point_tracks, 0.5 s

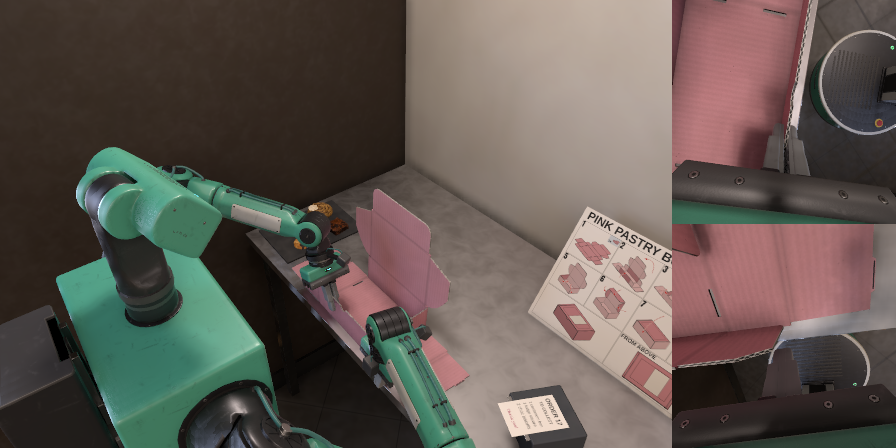R 98 350 1271, -3 70 71, 55 61 -58, 0. L -5 202 1431, 24 91 33, -84 37 -41, 3. Base. Camera 1083, -7 -79 -61
0: (383.8, 350.8, 1.186)
1: (376.4, 376.4, 1.277)
2: (381.7, 383.3, 1.265)
10: (321.2, 261.0, 1.391)
11: (329.2, 305.5, 1.426)
12: (336.7, 301.6, 1.435)
base: (0.000, 0.000, 0.000)

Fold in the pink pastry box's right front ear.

0: (400.9, 326.9, 1.237)
1: (392.2, 353.9, 1.328)
2: (397.5, 360.4, 1.316)
10: (321.3, 263.4, 1.395)
11: (328.9, 307.5, 1.431)
12: (335.6, 304.2, 1.440)
